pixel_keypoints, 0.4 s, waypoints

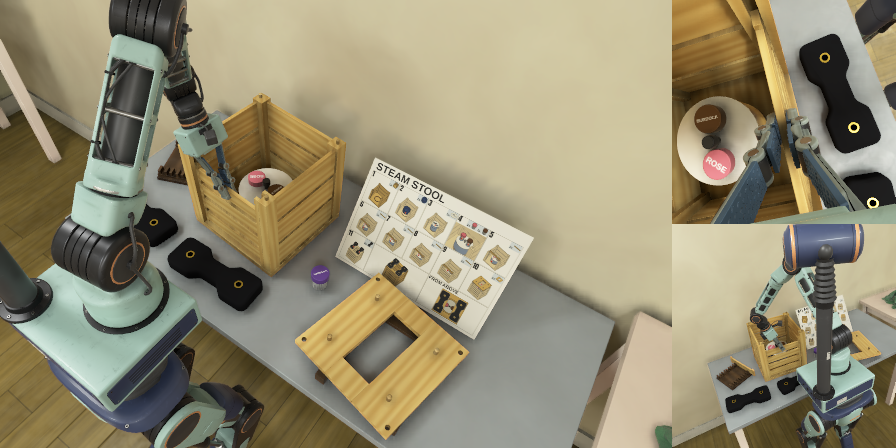R -267 -84 1204, 26 78 56, -63 58 -51, 8. Base. Camera 1116, 6 -63 -78

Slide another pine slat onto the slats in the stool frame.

R371384501397441503385454498 B500500500
